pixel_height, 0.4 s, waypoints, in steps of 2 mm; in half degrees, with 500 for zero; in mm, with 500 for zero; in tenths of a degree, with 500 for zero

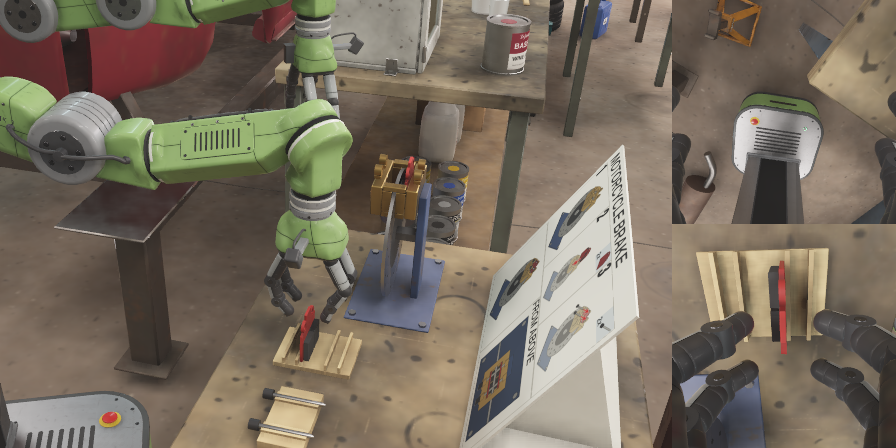R -17 645 866, 0 100 0, -97 0 24, 37, tips 18 -26 147, 18 27 147, -18 26 147, -18 -26 147. L -28 533 1263, 0 100 0, 33 0 -94, 126, tips 18 74 147, 18 -74 147, -18 -74 147, -18 74 147. Base. Camera 1520, 1 51 86, 100 -3 0

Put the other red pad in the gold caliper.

R310302437500499499481t500510500i500491500m500491500r500509500 L311116494499501500500 B500500500
